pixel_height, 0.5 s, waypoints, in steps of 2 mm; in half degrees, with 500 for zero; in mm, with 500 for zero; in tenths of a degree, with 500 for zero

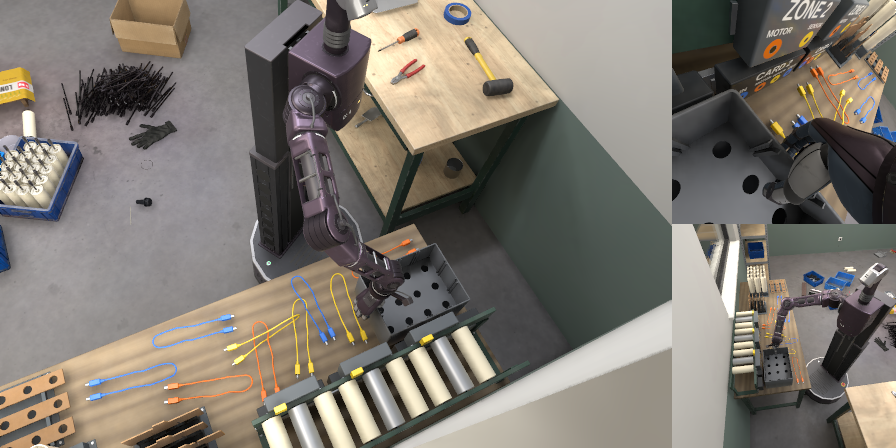R 220 1375 479, 28 94 19, -77 34 -54, 42, tips 12 12 105, 18 67 106, 3 66 105, -10 67 102, -24 67 91. Base. Camera 2232, 7 87 49, 100 -8 0

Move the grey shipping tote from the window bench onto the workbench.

R373308428500500500483t500509500i500489500m500491500r500491500l501489500 B500500500
